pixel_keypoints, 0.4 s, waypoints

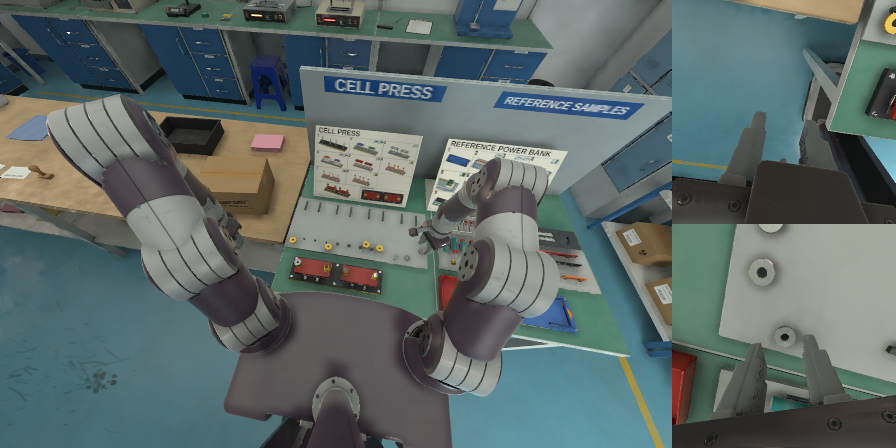R 339 85 847, 1 53 85, -31 -81 50, 36. L -331 59 724, 0 52 85, 98 16 -10, 35. Base. Camera 1639, 0 -53 -85

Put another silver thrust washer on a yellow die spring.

R596515536589547533581528532 L381497500405528500390524500 B500500500
